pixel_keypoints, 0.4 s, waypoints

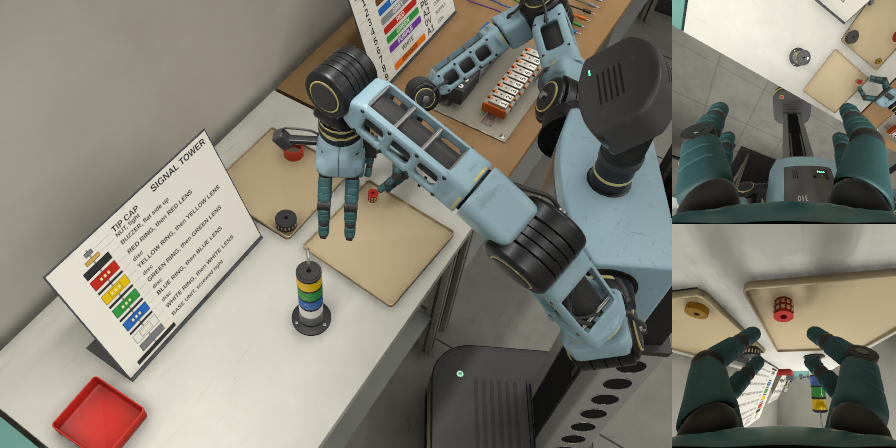R 91 -103 1627, -44 83 35, 72 56 -40, 47, tips 19 -32 131, 19 32 131, -19 32 131, -19 -31 131. L 7 -44 1038, 0 59 81, 9 -81 58, 112, tips 19 66 131, 19 -66 131, -19 -66 131, -19 66 131. Base. Camera 1331, 0 -59 -81

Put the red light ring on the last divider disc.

R558384513524441512542461515t500506500i500494500m500494500r500506500 L503371500506404500499508500 B500500500
